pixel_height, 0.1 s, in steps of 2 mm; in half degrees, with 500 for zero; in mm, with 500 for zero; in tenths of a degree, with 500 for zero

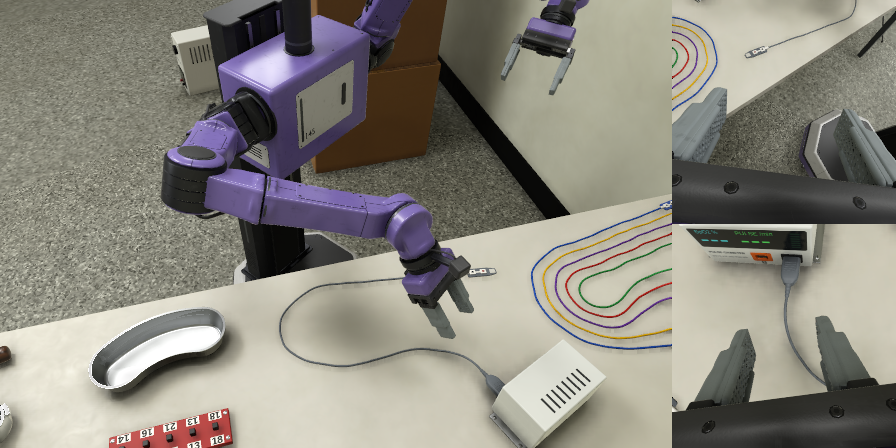R 213 748 476, 49 79 -36, -63 3 -78, 54. L 414 561 950, -40 65 -64, -86 -2 51, 94. Base. Camera 1672, 0 73 68, 100 0 0

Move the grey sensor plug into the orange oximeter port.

R475344444501523504496 L528079556500500500500
